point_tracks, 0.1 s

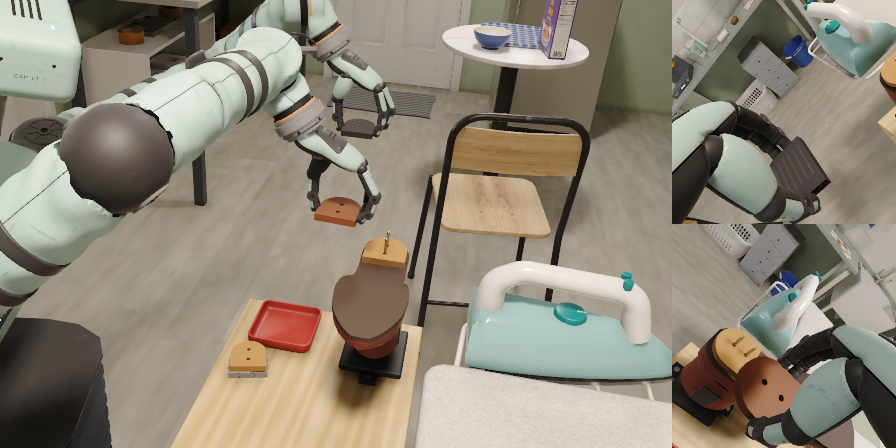R 3 -21 890, -7 86 50, 96 19 -19, 49, tips 13 10 105, 18 71 105, 3 72 105. L 36 -148 1046, -5 86 50, -98 -14 15, 43, tips 12 -11 104, 17 -66 106, 3 -66 105. Base. Camera 673, 5 -86 -50
0: (344.3, 119.8, 0.830)
1: (311.9, 202.0, 0.897)
2: (363.4, 211.7, 0.883)
3: (0.013, 0.010, 0.105)
4: (0.018, 0.071, 0.105)
5: (0.003, 0.072, 0.105)
10: (364.0, 47.1, 0.985)
11: (338.2, 122.9, 1.050)
12: (378.9, 128.0, 1.041)
13: (0.012, -0.011, 0.104)
14: (0.017, -0.066, 0.106)
15: (0.003, -0.066, 0.105)
base: (0.000, 0.000, 0.000)

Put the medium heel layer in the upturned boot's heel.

0: (379.9, 119.9, 0.842)
1: (351.5, 202.6, 0.907)
2: (392.6, 208.9, 0.898)
3: (0.014, 0.025, 0.103)
4: (0.018, 0.060, 0.104)
5: (0.003, 0.066, 0.104)
10: (364.0, 46.9, 0.985)
11: (343.0, 123.4, 1.049)
12: (374.0, 127.3, 1.042)
13: (0.014, -0.030, 0.101)
14: (0.017, -0.056, 0.104)
15: (0.003, -0.059, 0.103)
